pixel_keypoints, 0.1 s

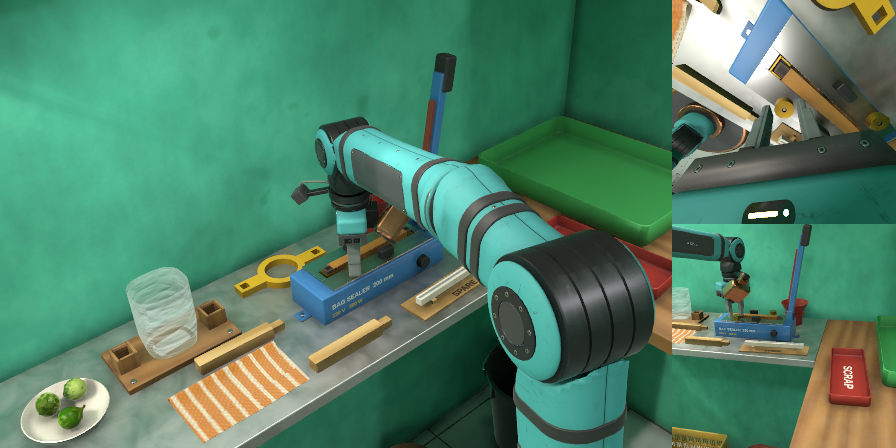R 32 66 1252, 7 84 54, -2 -54 84, 33. Camera 1656, -7 -84 -53

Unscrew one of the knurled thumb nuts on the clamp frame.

R513467500511568502524543498
